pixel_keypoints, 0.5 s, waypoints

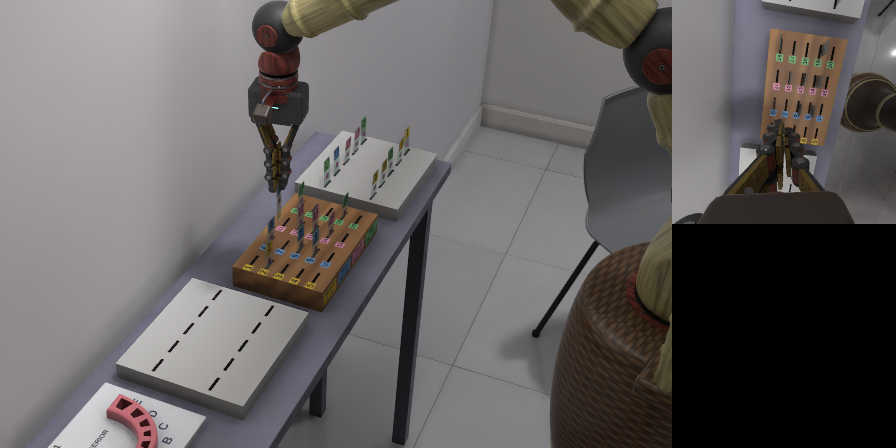R -98 -79 1664, -3 82 57, 97 15 -17, 0. Base. Camera 1083, 3 -82 -57

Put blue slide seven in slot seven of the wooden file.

R448377529443462529453467527
